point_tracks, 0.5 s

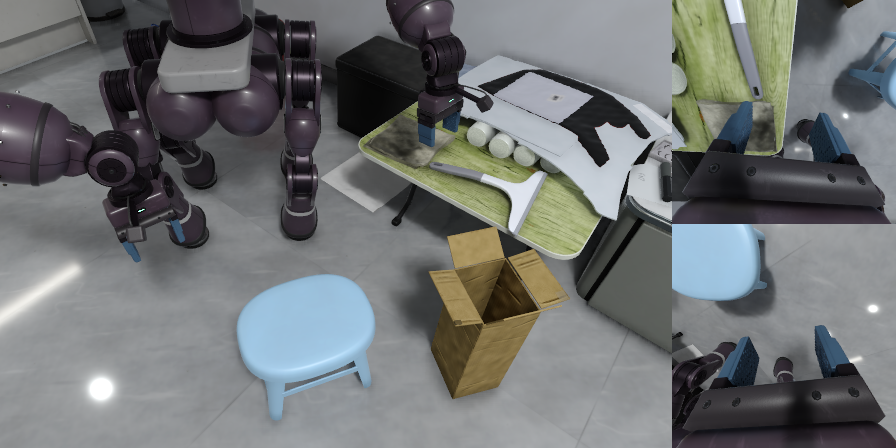R -321 31 811, 13 76 63, -84 42 -33, 70. L 234 -209 1034, 10 74 66, -75 49 -44, 71. Camera 1053, -1 -69 -72
0: (127.0, 185.7, 0.735)
1: (179.3, 229.7, 0.826)
2: (130.1, 251.5, 0.796)
10: (440.9, 80.9, 0.954)
11: (424.5, 139.2, 1.014)
12: (450.6, 123.1, 1.054)

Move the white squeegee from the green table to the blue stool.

0: (82.7, 213.3, 0.775)
1: (137.1, 251.5, 0.866)
2: (96.3, 277.1, 0.828)
10: (473.9, 98.0, 0.999)
11: (464.3, 153.6, 1.054)
12: (477.7, 136.3, 1.100)
